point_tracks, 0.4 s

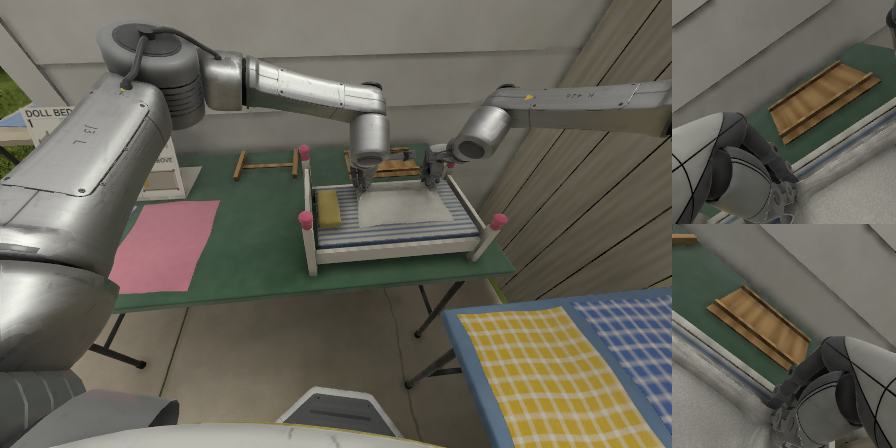R 271 -124 694, 5 64 77, -9 -76 64, 0, tips 19 51 131, 27 62 136, 6 57 135, -11 53 131. L 84 -111 680, 6 63 77, 8 77 -63, 0, tips 19 -53 131, 24 -64 137, 6 -64 134, -11 -58 131. Base. Head 6 48. Camera 568, 0 -67 -75
0: (439.4, 143.8, 0.602)
1: (428.9, 182.9, 0.688)
2: (426.6, 178.5, 0.701)
3: (0.019, 0.051, 0.131)
4: (0.027, 0.062, 0.136)
5: (0.006, 0.057, 0.135)
6: (-0.011, 0.053, 0.131)
10: (365.9, 147.2, 0.587)
11: (365.0, 186.4, 0.673)
12: (363.8, 181.8, 0.686)
13: (0.019, -0.053, 0.131)
14: (0.024, -0.064, 0.137)
15: (0.006, -0.064, 0.134)
16: (-0.011, -0.058, 0.131)
base: (0.000, 0.000, 0.000)
head: (0.105, 0.837)

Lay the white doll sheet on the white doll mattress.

0: (438.2, 145.4, 0.612)
1: (428.1, 183.7, 0.697)
2: (425.8, 179.3, 0.710)
3: (0.022, 0.075, 0.117)
4: (0.021, 0.039, 0.126)
5: (0.005, 0.048, 0.130)
10: (365.0, 149.2, 0.597)
11: (364.2, 187.5, 0.684)
12: (363.1, 182.9, 0.697)
13: (0.021, -0.076, 0.117)
14: (0.021, -0.039, 0.127)
15: (0.006, -0.058, 0.131)
